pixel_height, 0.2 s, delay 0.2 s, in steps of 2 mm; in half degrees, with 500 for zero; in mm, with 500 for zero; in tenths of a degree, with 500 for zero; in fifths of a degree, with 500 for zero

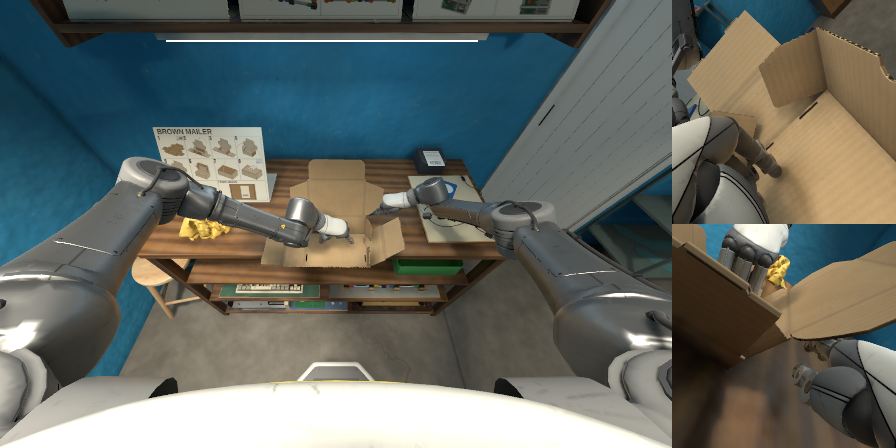R 180 709 570, -25 97 4, -95 -25 16, 40, tips 30 104 101, 29 155 104, 5 165 110, -19 156 105. L 4 708 458, 2 98 18, -100 2 -4, 68, tips 9 8 133, 17 -106 136, 7 -47 80, -11 -43 71. Base. Head 0 52. Camera 1544, 0 79 61, 100 0 0

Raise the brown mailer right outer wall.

R383221436499483491501t500500500i500500500 L336242414499500501485t501498500i502508502m500500500r500500500 B500500500
